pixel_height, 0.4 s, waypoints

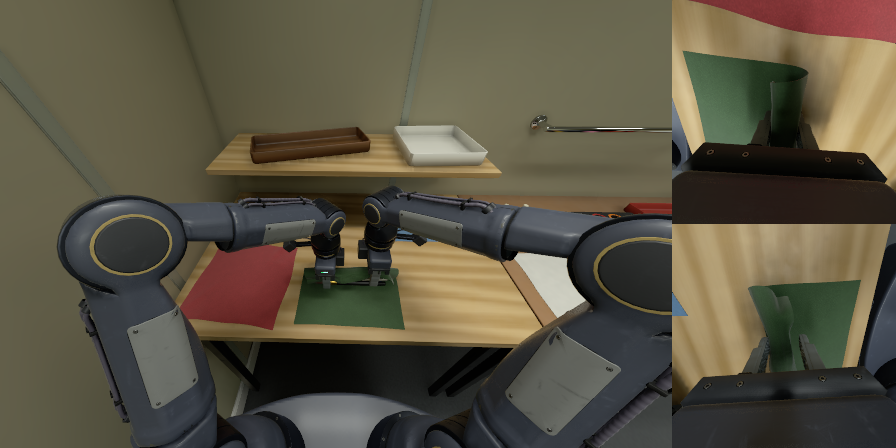R 97 495 351, 0 100 0, -2 0 -100, 43. L -25 535 363, -1 100 0, 3 0 100, 30. Base. Head 0 42. Camera 549, 0 67 74, 100 0 0

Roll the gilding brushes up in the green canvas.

R372273060500500500499 L326277015500500500498 E500500
